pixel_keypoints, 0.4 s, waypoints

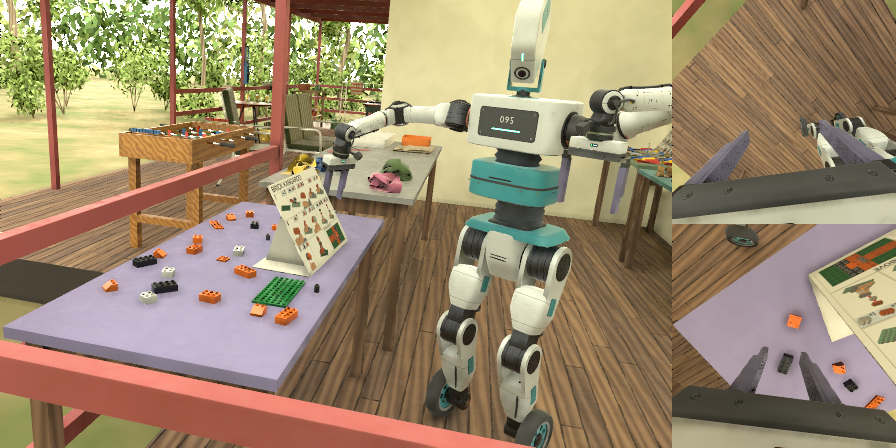R -14 -108 2211, -19 90 40, -77 12 -62, 58. L 651 -54 1483, -7 96 26, -69 -24 68, 128. Base. Camera 618, 7 -96 -26

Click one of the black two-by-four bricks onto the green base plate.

R477432549483475539467476544 L757399500721459500777477500 B500500500
